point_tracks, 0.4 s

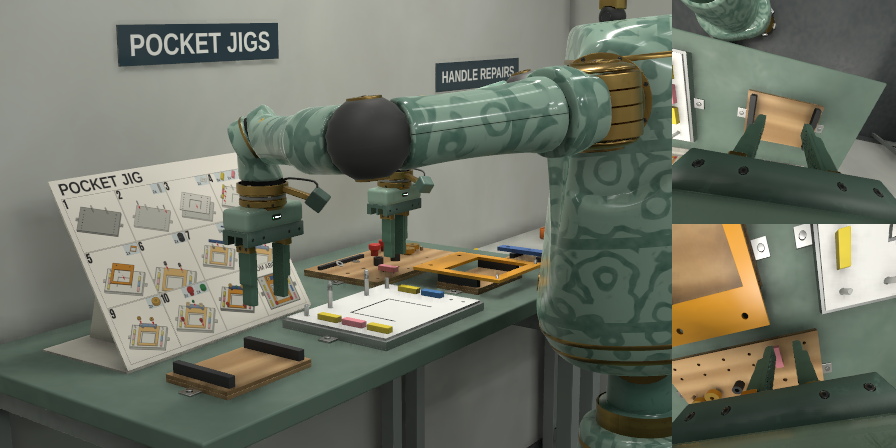R 111 47 1938, 2 98 19, -63 15 -76, 25. L -95 93 1399, 2 98 19, -63 16 -76, 50. Base. Camera 479, -2 -98 -19
0: (393.5, 185.3, 1.916)
1: (400.9, 246.1, 1.955)
2: (386.8, 250.2, 1.921)
10: (262.0, 204.2, 1.376)
11: (247.1, 296.4, 1.373)
12: (282.1, 285.7, 1.426)
base: (0.000, 0.000, 0.000)

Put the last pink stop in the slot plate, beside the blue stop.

0: (387.3, 191.1, 1.950)
1: (394.5, 250.7, 1.990)
2: (380.6, 254.9, 1.956)
10: (262.0, 204.3, 1.376)
11: (247.1, 296.5, 1.373)
12: (282.1, 285.7, 1.426)
